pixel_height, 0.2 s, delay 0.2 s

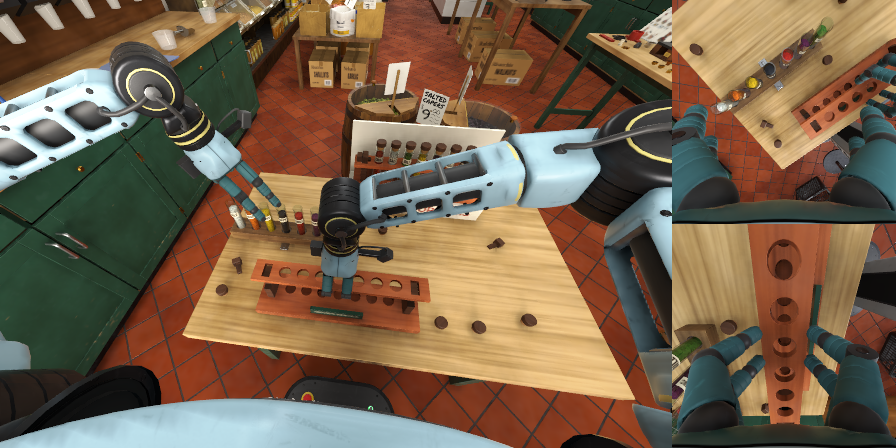R 7 474 220, -1 100 -1, -12 -1 -99, 44, tips 19 -30 131, 19 31 131, -19 31 131, -19 -30 131. L -179 337 339, 22 97 12, 72 -8 -69, 112, tips 19 82 121, 19 -82 121, -19 -82 121, -19 81 121. Base. Head 7 52. Camera 588, 0 79 61, 100 0 0

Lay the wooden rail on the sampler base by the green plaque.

R338278107500500500485t500511497i500480495m500480495r500518495 L245191251t499500500i500500500m500500500r500501499 B500500500
